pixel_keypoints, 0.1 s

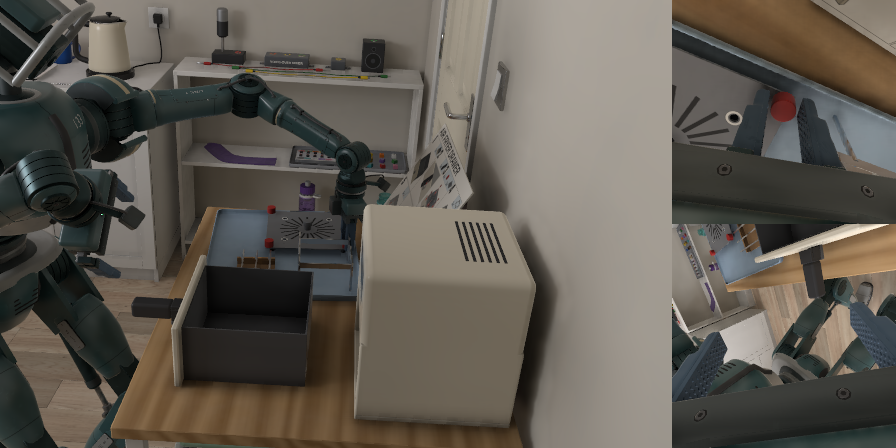R -327 15 1077, 13 33 94, -8 94 -32, 110. L 26 41 1664, -6 90 44, 24 44 -86, 27. Base. Camera 1587, 5 -90 -44

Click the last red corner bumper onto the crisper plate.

R245472500 L514453499513532497507516502 B500500500
